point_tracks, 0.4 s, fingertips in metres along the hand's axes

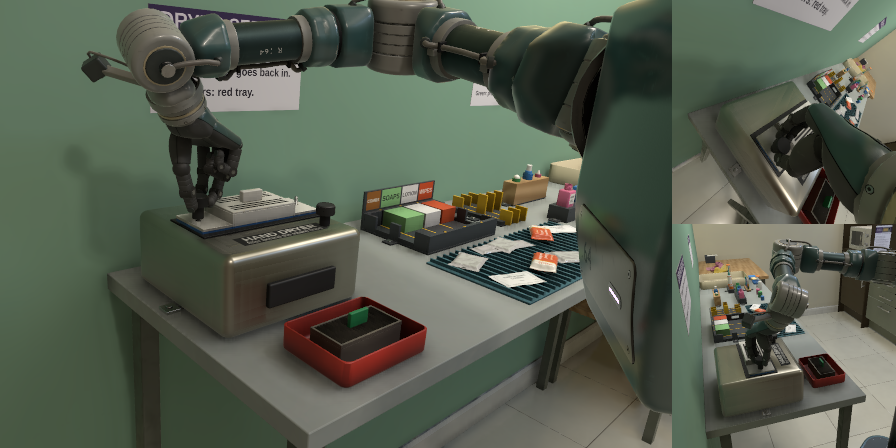R -190 -35 778, -8 95 31, 35 -26 90, 18, tips 12 29 124, 24 62 125, 5 62 125, -10 43 56, -22 42 51. Base. Camera 372, 8 -95 -30
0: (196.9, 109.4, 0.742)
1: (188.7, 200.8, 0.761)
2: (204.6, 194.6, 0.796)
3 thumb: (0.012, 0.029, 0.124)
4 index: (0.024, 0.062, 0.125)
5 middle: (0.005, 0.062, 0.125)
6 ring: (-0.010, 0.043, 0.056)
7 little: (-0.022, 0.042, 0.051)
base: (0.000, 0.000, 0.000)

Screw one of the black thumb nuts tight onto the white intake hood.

0: (196.0, 110.6, 0.744)
1: (188.5, 198.6, 0.778)
2: (206.1, 198.4, 0.784)
3 thumb: (0.019, 0.063, 0.110)
4 index: (0.021, 0.045, 0.118)
5 middle: (0.005, 0.046, 0.117)
7 little: (-0.021, 0.042, 0.051)
